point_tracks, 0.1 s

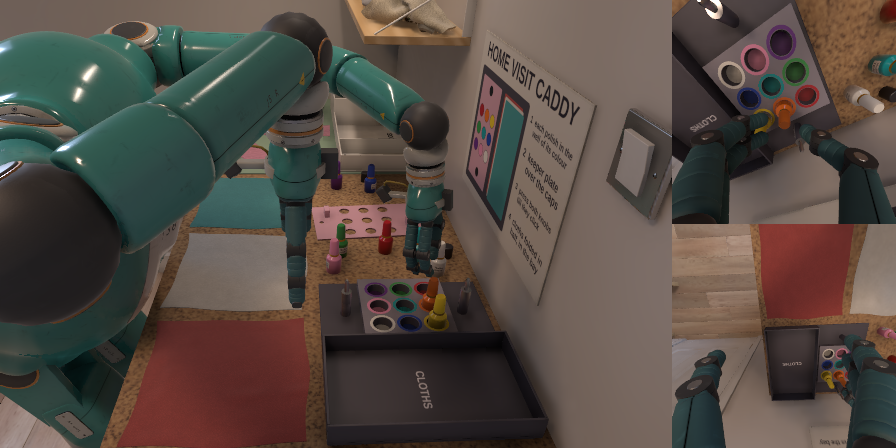R -47 35 632, -3 86 52, -7 -52 85, 126, tips 0 -75 146, 12 74 147, -12 74 147. L 155 60 901, 10 88 47, 48 -46 75, 34, tips 0 26 146, 12 -25 147, -12 -25 146. Base. Camera 1411, 3 -85 -52
0: (294.1, 160.1, 0.570)
1: (295.9, 291.4, 0.570)
2: (295.3, 221.1, 0.695)
3: (0.000, -0.075, 0.146)
4: (0.012, 0.074, 0.147)
5: (-0.012, 0.074, 0.147)
10: (425.3, 194.5, 0.845)
11: (432.3, 250.6, 0.921)
12: (421.2, 266.7, 0.881)
13: (0.000, 0.026, 0.146)
14: (0.012, -0.025, 0.147)
15: (-0.012, -0.025, 0.146)
base: (0.000, 0.000, 0.000)

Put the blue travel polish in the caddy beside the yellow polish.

0: (294.0, 160.0, 0.570)
1: (295.8, 291.2, 0.570)
2: (295.2, 221.1, 0.695)
10: (413.1, 183.3, 0.881)
11: (417.9, 237.8, 0.960)
12: (409.4, 253.1, 0.918)
